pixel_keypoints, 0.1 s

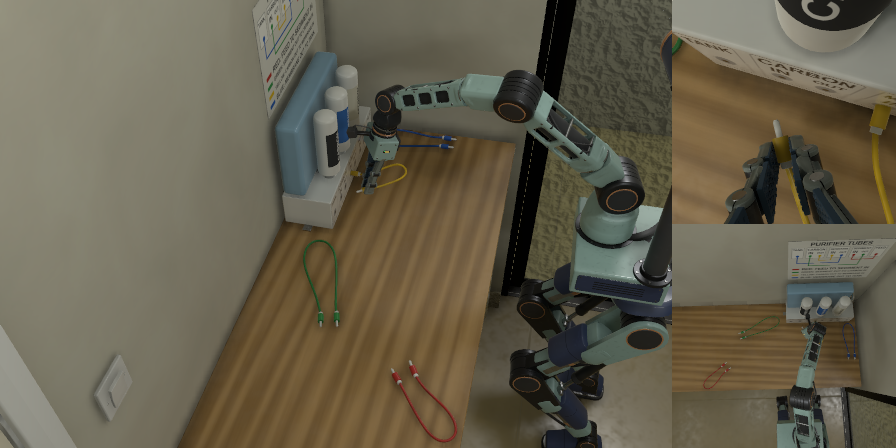R 90 -108 2068, -19 74 65, -27 -68 69, 14. Base. Camera 1472, -6 -70 -71

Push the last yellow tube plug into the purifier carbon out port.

R543387498532439502531432498
